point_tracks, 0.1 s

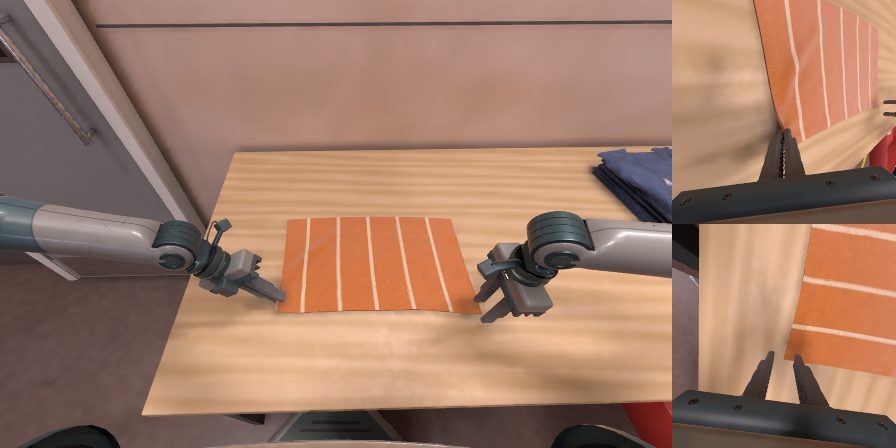R 334 189 611, 0 64 77, -1 -77 64, 36. L -139 173 650, 56 52 64, 83 -37 -43, 3. Base. Head 0 50. Camera 1433, 0 -64 -77
0: (510.3, 282.2, 0.519)
1: (488.1, 319.6, 0.593)
2: (479.3, 295.6, 0.629)
10: (237.2, 275.5, 0.573)
11: (280.6, 294.4, 0.645)
12: (273.4, 296.8, 0.655)
base: (0.000, 0.000, 0.000)
head: (-0.001, 0.874)

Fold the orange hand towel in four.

0: (516.4, 277.2, 0.500)
1: (492.8, 316.6, 0.574)
2: (483.3, 292.0, 0.610)
10: (237.2, 275.5, 0.573)
11: (281.0, 294.3, 0.644)
12: (273.0, 297.0, 0.655)
